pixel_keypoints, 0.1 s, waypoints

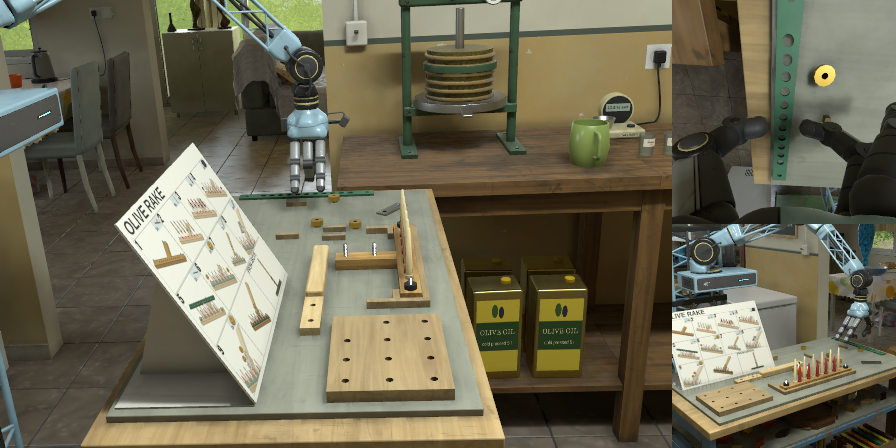R -62 -117 1800, 5 93 35, -3 35 -93, 37, tips 0 -32 158, 30 125 157, 0 29 160, -30 123 159. Base. Camera 565, -5 -94 -34

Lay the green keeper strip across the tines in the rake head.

R472374505476437507475449503t500500500i500499501m500500500r500502498 B500500500
